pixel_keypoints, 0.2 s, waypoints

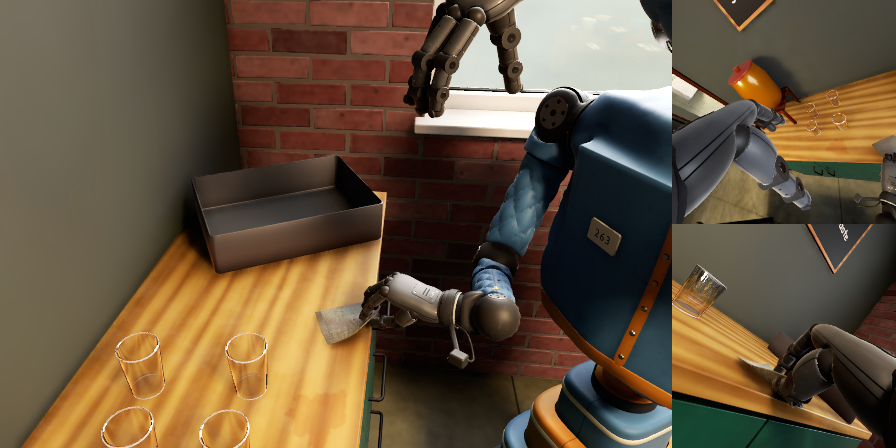R 62 164 926, -60 46 66, -65 -76 -6, 2, tips 17 34 124, 24 54 125, 6 52 125, -13 50 122. L 137 -141 540, 0 86 52, 92 -21 34, 96, tips 17 13 122, 29 -106 123, 6 -107 125, -18 -107 121. Camera 656, 0 -86 -52

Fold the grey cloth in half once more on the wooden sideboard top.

R585612492539645496533634496t501513496i499491496m500495498r501498500 L646122500
